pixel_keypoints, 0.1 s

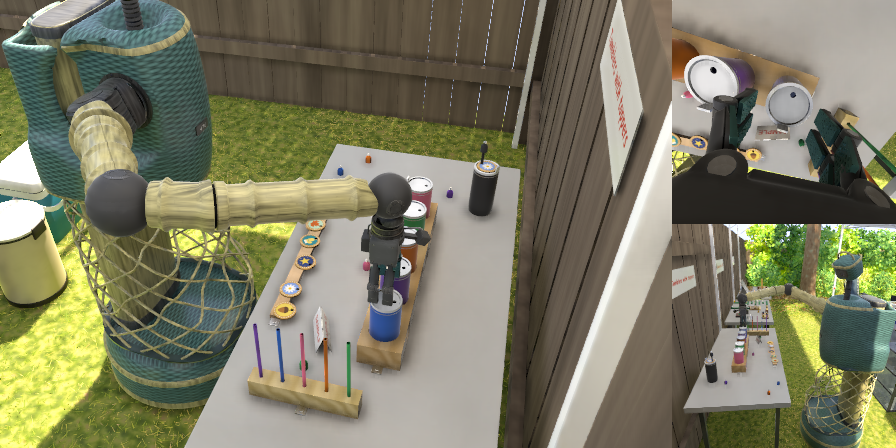R 102 126 1359, 1 78 63, -25 61 -75, 75. Base. Camera 1147, -1 -78 -63

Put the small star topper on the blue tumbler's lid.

R539499508543545505532585511
